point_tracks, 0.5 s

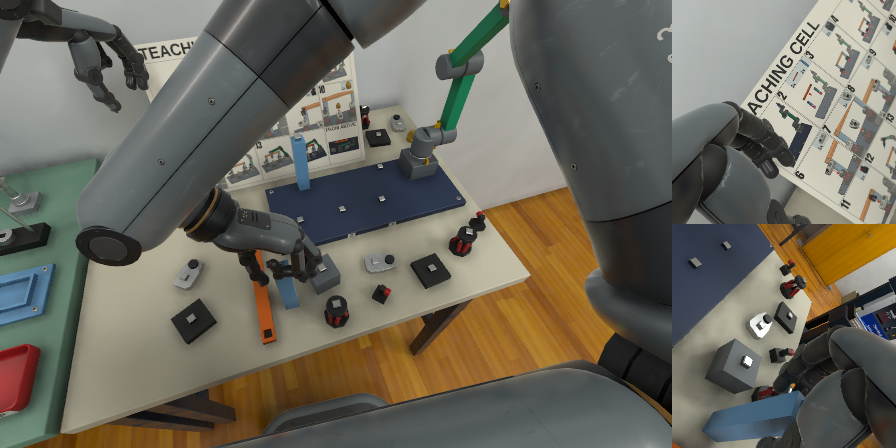R -80 73 457, 7 78 62, 97 -20 15, 41, tips 17 18 123, 26 75 124, 6 75 124, -13 41 66. L -336 -211 485, 0 58 81, -18 80 -57, 45, tips 17 -16 123, 26 -78 124, 6 -77 125, -13 -40 66. Base. Head -11 54. Camera 524, 0 -58 -81
0: (264.5, 207.0, 0.382)
1: (261.1, 276.8, 0.452)
2: (301.7, 267.5, 0.461)
3: (0.017, 0.018, 0.123)
4: (0.026, 0.075, 0.124)
5: (0.006, 0.075, 0.124)
6: (-0.013, 0.041, 0.066)
10: (70.2, 1.4, 0.387)
11: (111.3, 101.8, 0.466)
12: (134.9, 79.0, 0.503)
13: (0.017, -0.016, 0.123)
14: (0.026, -0.078, 0.124)
15: (0.006, -0.077, 0.125)
16: (-0.013, -0.040, 0.066)
base: (0.000, 0.000, 0.000)
head: (-0.199, 0.947)

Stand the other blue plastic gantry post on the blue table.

0: (264.6, 207.6, 0.383)
1: (264.1, 276.3, 0.454)
2: (298.5, 268.5, 0.462)
3: (0.017, 0.023, 0.123)
4: (0.026, 0.071, 0.124)
5: (0.006, 0.070, 0.124)
10: (70.5, 1.8, 0.387)
11: (111.5, 102.0, 0.466)
12: (135.0, 79.3, 0.504)
14: (0.026, -0.077, 0.124)
15: (0.006, -0.077, 0.124)
16: (-0.013, -0.040, 0.067)
